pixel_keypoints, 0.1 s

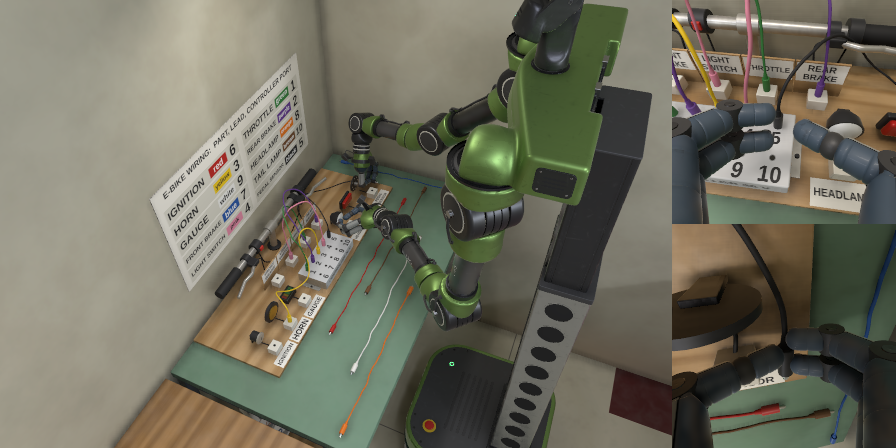R 126 -156 2042, 28 60 75, 39 -78 49, 2, tips 0 -9 127, 12 10 130, -12 11 131. L 18 -9 1779, -82 12 56, 37 -64 67, 13, tips 0 15 130, 12 -14 131, -12 -14 131. Base. Camera 1390, -7 -69 -72

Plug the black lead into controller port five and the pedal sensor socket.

R528390483533425488534422485t500506498i500494497m500492496 L537487500508488502503501498t500500500i500500500m500500500 B500500500
